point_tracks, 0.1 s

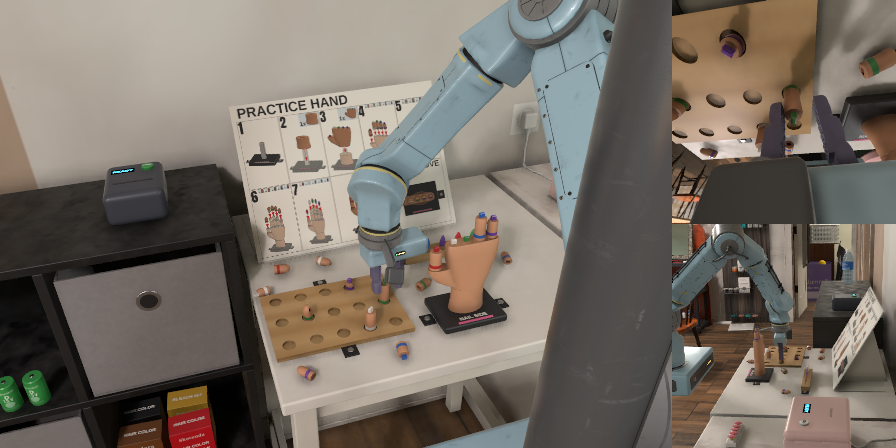R 72 101 926, 3 86 52, 93 -22 31, 28. Base. Camera 608, -3 -86 -51
0: (379.0, 222.1, 0.864)
1: (365.5, 287.7, 0.919)
2: (391.4, 280.4, 0.933)
base: (0.000, 0.000, 0.000)

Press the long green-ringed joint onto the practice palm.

0: (378.7, 224.4, 0.865)
1: (370.3, 288.4, 0.923)
2: (386.2, 283.8, 0.932)
